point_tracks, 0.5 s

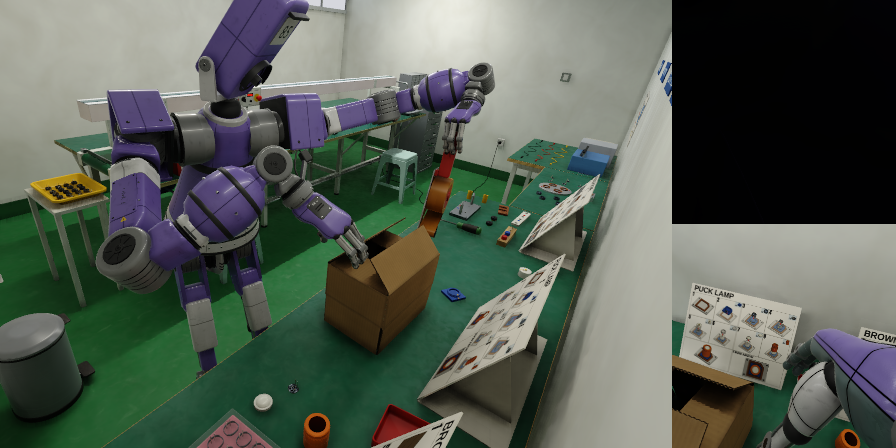R 14 46 795, 22 68 70, 78 31 -55, 90, tips 15 -6 124, 21 99 126, 4 99 125, -13 99 122. L 325 -211 1070, -7 95 30, 63 -19 76, 16, tips 19 -26 124, 21 -58 126, 5 -55 124, -12 -48 119. Base. Camera 1522, 8 -88 -46
0: (328.2, 204.2, 0.711)
1: (321.9, 236.5, 0.825)
2: (363.1, 254.3, 0.765)
3: (0.015, -0.006, 0.124)
4: (0.021, 0.099, 0.126)
5: (0.004, 0.099, 0.125)
6: (-0.013, 0.099, 0.122)
10: (457.2, 103.8, 1.034)
11: (452.5, 148.0, 1.083)
12: (447.5, 148.5, 1.056)
13: (0.019, -0.026, 0.124)
14: (0.021, -0.058, 0.126)
15: (0.005, -0.055, 0.124)
16: (-0.012, -0.048, 0.119)
base: (0.000, 0.000, 0.000)

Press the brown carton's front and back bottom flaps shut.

0: (356.5, 199.8, 0.797)
1: (348.1, 229.7, 0.911)
2: (386.5, 245.3, 0.849)
3: (0.015, -0.006, 0.125)
5: (0.004, 0.100, 0.125)
6: (-0.012, 0.100, 0.121)
10: (454.8, 107.9, 1.031)
11: (449.1, 152.2, 1.074)
12: (446.1, 152.5, 1.058)
13: (0.022, -0.060, 0.111)
14: (0.020, -0.035, 0.115)
15: (0.005, -0.049, 0.122)
